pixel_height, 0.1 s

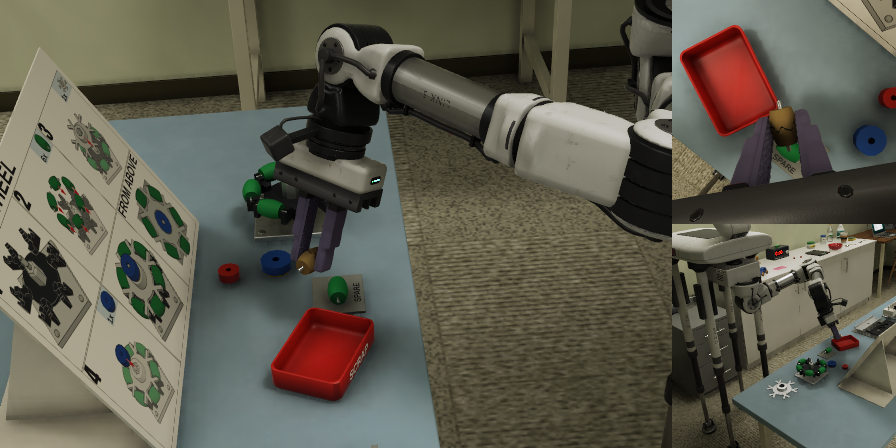R -71 721 988, -26 93 -26, -80 -7 59, 21. Base. Camera 810, -4 57 82, 100 6 0

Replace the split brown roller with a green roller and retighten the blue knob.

R313289075493488498479 B500500500
